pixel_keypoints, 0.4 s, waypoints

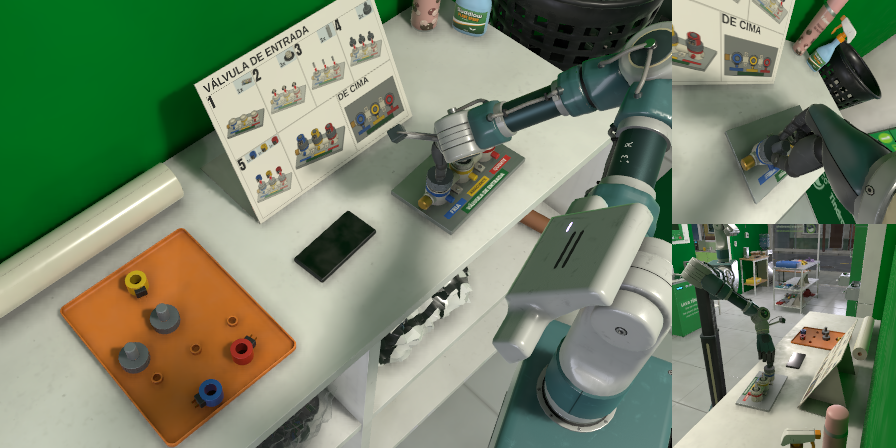R 196 -106 1459, 0 60 80, 12 -79 60, 12, tips 16 28 124, 16 66 125, 7 44 72, -10 42 64, -22 41 57. Base. Camera 2127, 1 -58 -81

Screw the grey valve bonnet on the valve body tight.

R610346500602419502603407498t486509500i513492500m500500500r500500500l500500499 B500500500
